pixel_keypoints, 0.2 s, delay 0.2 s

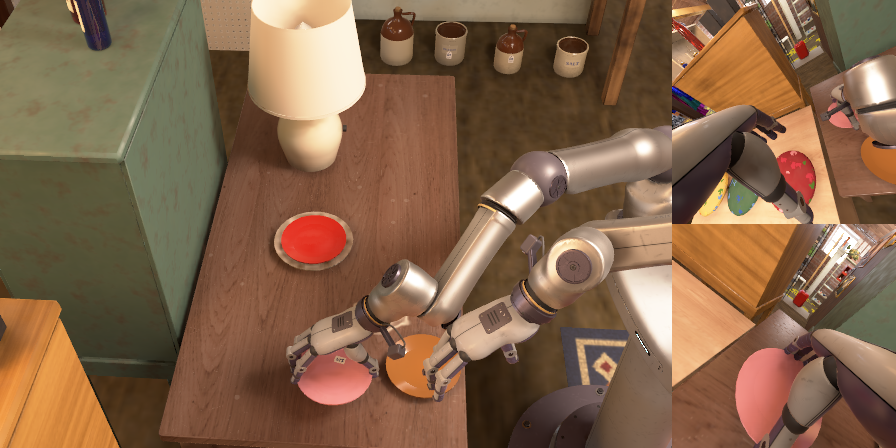R -6 270 1443, -2 72 70, -100 -1 -2, 106, tips 17 -22 129, 29 119 135, 5 120 135, -18 118 133. L 200 209 1177, 2 69 72, 97 -20 16, 106, tips 17 12 136, 28 -115 137, 5 -116 138, -18 -116 134. Camera 1286, -3 -69 -72

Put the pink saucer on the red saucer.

R497658498530719498461719498t499504501i500493503m500497501r500497501 L642636500
